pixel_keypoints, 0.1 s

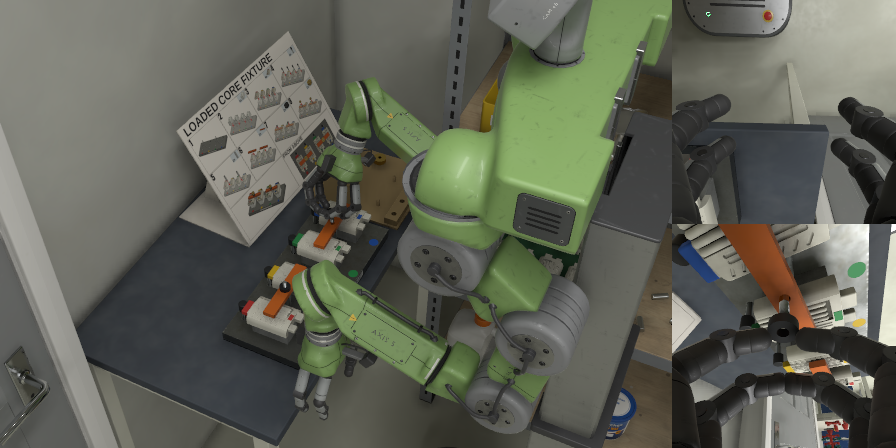R -25 -20 1770, -32 86 39, 68 50 -53, 15, tips 19 -15 131, 18 16 131, -18 6 130, -18 -6 130. L -16 281 1499, 2 72 70, -45 63 -63, 80, tips 19 48 146, 18 -48 146, -18 -48 146, -18 48 147. Base. Camera 1355, -2 -71 -70

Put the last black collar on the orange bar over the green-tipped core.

R506406500484480498491487502t500504498i500496499m500495498r500504498 L488678500476777499504708501t500500500i500499500m500499500r500500500 B500500500
